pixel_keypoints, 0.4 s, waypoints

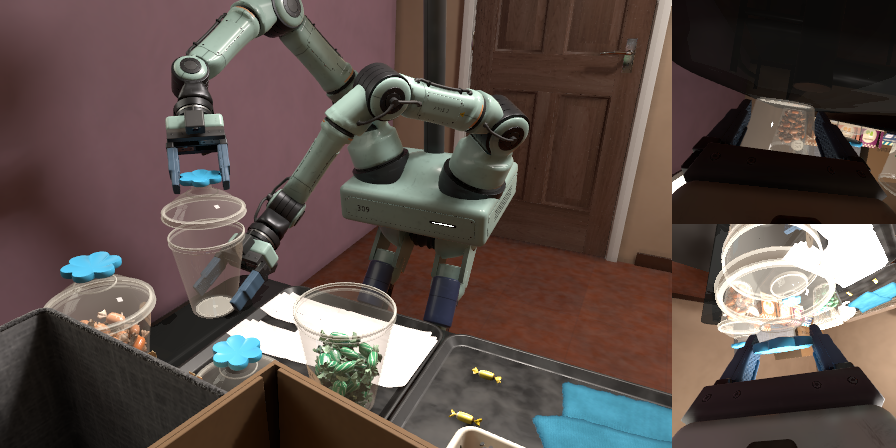R -223 -70 886, 20 88 -44, 97 -10 23, 69. L -215 129 986, -50 72 -48, 82 21 -53, 87. Camera 522, -1 -92 -39

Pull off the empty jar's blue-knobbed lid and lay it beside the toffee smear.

R355349495337438496385431493 L421530501403614504365591499
